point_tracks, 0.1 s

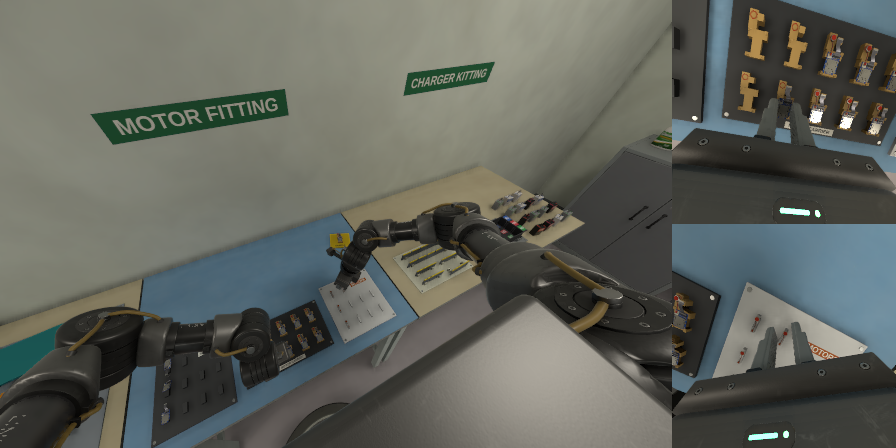R 18 224 850, -22 61 76, 41 -65 64, 22. L -194 404 673, -13 47 87, 90 -32 31, 18. Base. Camera 796, 0 -71 -71
0: (348.1, 267.6, 0.759)
1: (337.5, 286.7, 0.836)
2: (341.8, 277.7, 0.863)
10: (264.9, 359.6, 0.569)
11: (276.5, 354.2, 0.679)
12: (264.1, 360.5, 0.668)
base: (0.000, 0.000, 0.000)

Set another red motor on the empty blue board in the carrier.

0: (348.1, 268.1, 0.761)
1: (337.8, 286.4, 0.841)
2: (341.5, 278.7, 0.864)
10: (265.1, 359.7, 0.571)
11: (276.4, 354.5, 0.681)
12: (264.6, 360.5, 0.669)
